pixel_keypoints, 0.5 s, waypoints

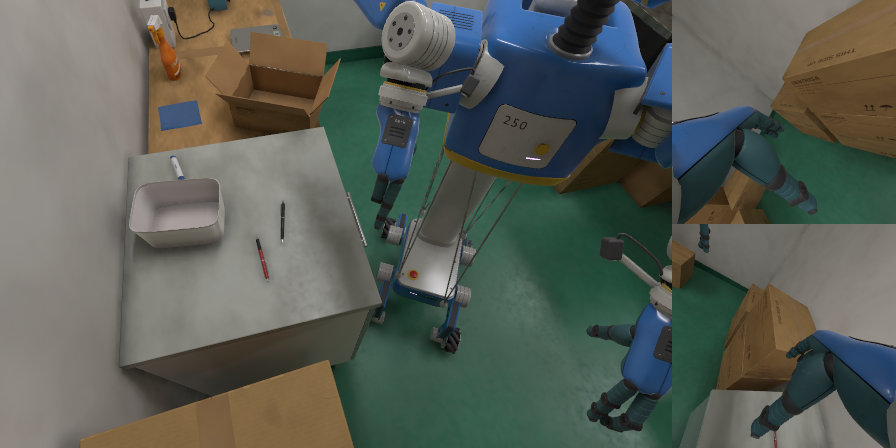R 82 -49 570, -4 51 86, -30 81 -50, 72, tips 15 -12 123, 15 105 124, 6 44 76. L 369 208 502, -4 51 86, 30 -81 50, 96, tips 15 12 123, 21 -106 124, 4 -106 125. Base. Camera 1731, 4 -51 -86

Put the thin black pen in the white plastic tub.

R551378539545431521534478544t500515500i500481494m500500499 L829693500756659500761784500 B500500500
